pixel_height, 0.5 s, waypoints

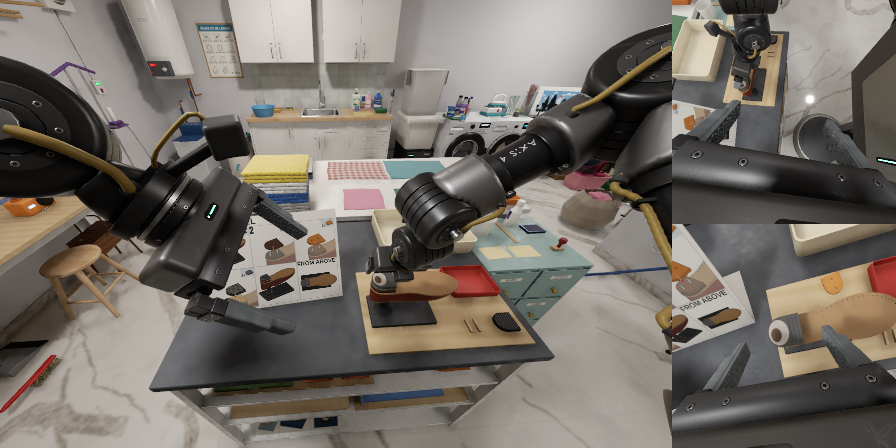R 134 426 378, -3 86 50, 100 0 5, 96. L -54 200 174, 64 75 15, -1 20 -98, 110. Base. Camera 665, 0 60 80, 100 0 0

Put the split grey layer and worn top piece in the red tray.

R383274189501500500478 L289269465 B500500500
